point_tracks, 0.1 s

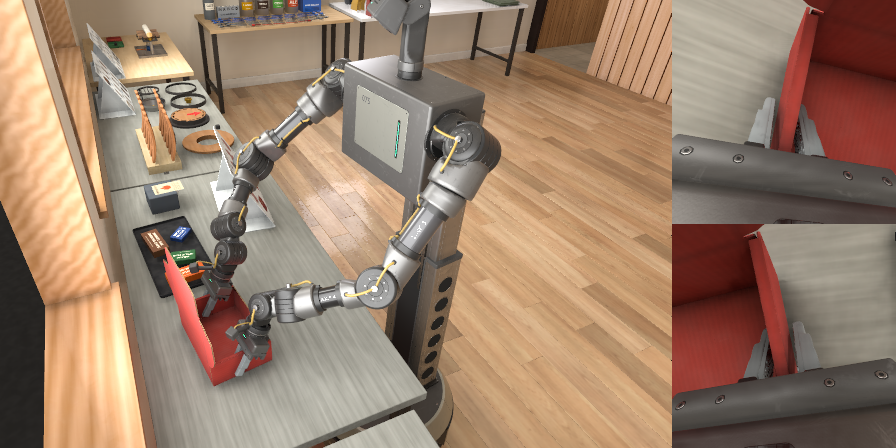R -402 262 1523, -44 85 28, -53 -50 69, 22. L -267 389 1350, -42 86 29, -53 -49 69, 22. Base. Camera 1125, 3 -82 -57
0: (218.5, 276.3, 1.490)
1: (206.1, 312.9, 1.509)
2: (201.4, 304.4, 1.538)
10: (253.3, 331.1, 1.315)
11: (233.6, 361.0, 1.364)
12: (239.8, 371.8, 1.335)
base: (0.000, 0.000, 0.000)

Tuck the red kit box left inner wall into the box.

0: (222.4, 269.9, 1.485)
1: (209.9, 307.3, 1.501)
2: (204.1, 297.3, 1.535)
10: (258.2, 321.6, 1.306)
11: (237.0, 351.1, 1.357)
12: (244.6, 363.8, 1.322)
